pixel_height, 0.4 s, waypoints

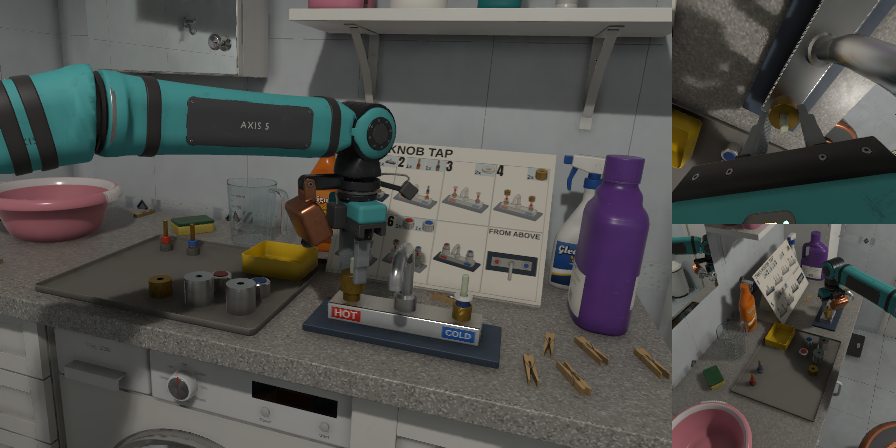R 39 289 784, 0 100 0, 43 0 -90, 38. Camera 381, 1 26 97, 100 -4 0

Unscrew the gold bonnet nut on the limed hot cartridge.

R353270093500522500515
